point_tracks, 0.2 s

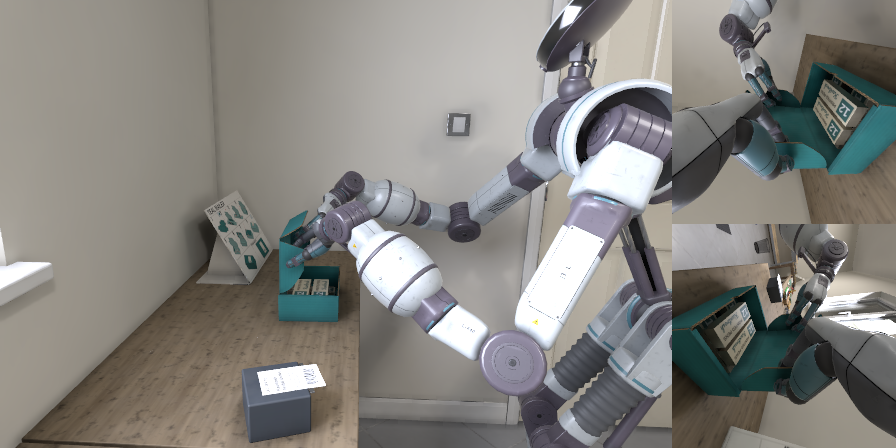R -105 44 1424, -76 65 1, 5 8 -100, 9, tips 21 37 153, 29 56 153, 6 75 153. L -111 92 1234, -75 57 33, -11 39 -91, 11, tips 21 -35 153, 29 -56 152, 6 -78 153. Base. Camera 1333, 1 -97 -24
0: (330.7, 212.2, 1.422)
1: (301.3, 236.7, 1.438)
2: (301.1, 237.8, 1.410)
3: (0.021, 0.037, 0.153)
4: (0.029, 0.056, 0.153)
5: (0.006, 0.075, 0.153)
10: (326.7, 231.9, 1.194)
11: (292.4, 259.9, 1.220)
12: (294.6, 254.6, 1.248)
13: (0.021, -0.035, 0.153)
14: (0.029, -0.056, 0.152)
15: (0.006, -0.078, 0.153)
base: (0.000, 0.000, 0.000)

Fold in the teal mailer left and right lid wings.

0: (335.9, 217.1, 1.422)
1: (304.1, 239.0, 1.431)
2: (304.1, 239.8, 1.411)
3: (0.023, 0.044, 0.152)
4: (0.029, 0.053, 0.151)
10: (333.5, 236.7, 1.199)
11: (297.0, 260.3, 1.229)
12: (298.5, 256.9, 1.247)
13: (0.022, -0.043, 0.151)
14: (0.029, -0.053, 0.151)
